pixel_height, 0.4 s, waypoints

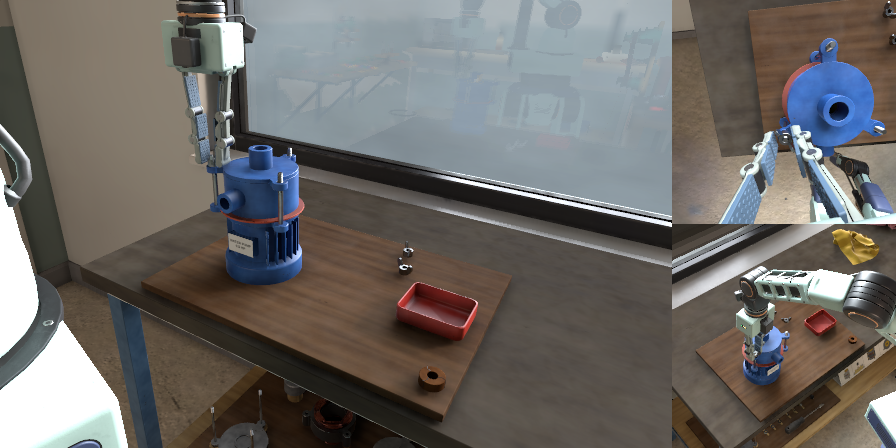R -183 212 703, 0 100 1, 94 0 -35, 23. Base. Camera 423, 2 42 91, 100 -4 0

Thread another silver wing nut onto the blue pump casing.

R211147216500500500511 B500500500
